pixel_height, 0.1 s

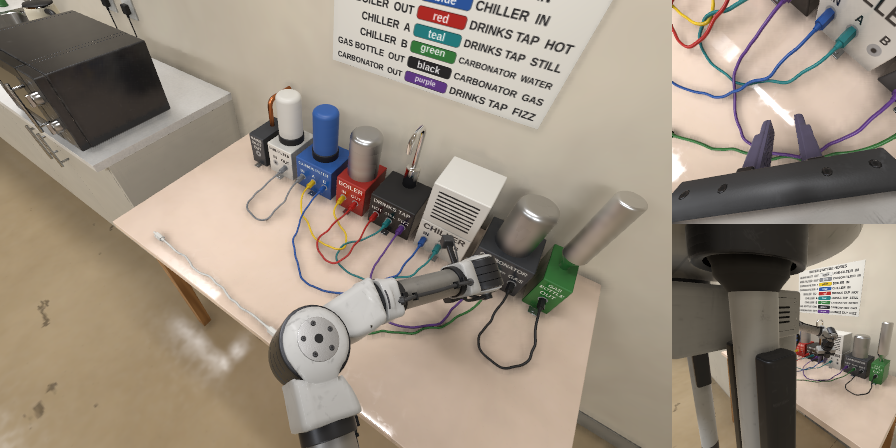R 254 717 412, -14 90 41, 93 -2 37, 28. Base. Camera 829, 3 76 65, 100 -3 0

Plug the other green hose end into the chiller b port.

R405290108499470500500 B500500500
